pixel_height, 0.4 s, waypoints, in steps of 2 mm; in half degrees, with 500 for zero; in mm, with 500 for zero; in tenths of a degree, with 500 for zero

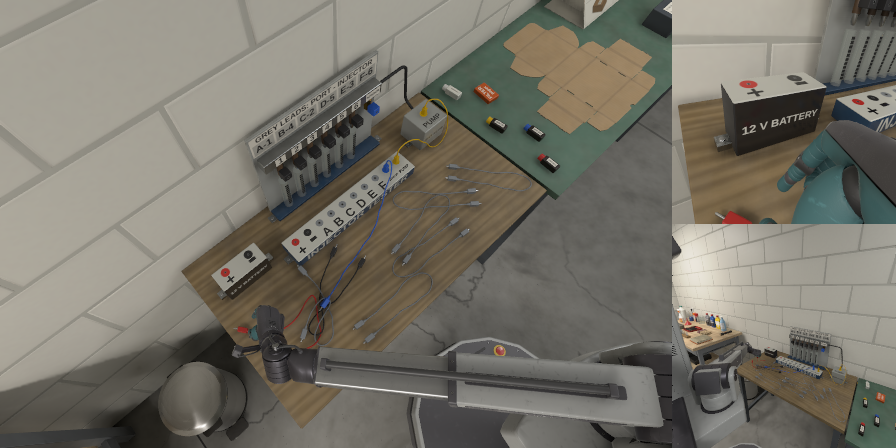R -248 1116 225, -51 86 5, 11 0 99, 12, tips 15 25 122, 15 69 123, 6 36 86, -8 32 78, -18 32 70. Base. Camera 1949, -2 90 43, 100 2 0

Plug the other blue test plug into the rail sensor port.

R285305435498446503499t500500500i500500500m500500500r500499499l501500500 B500500500
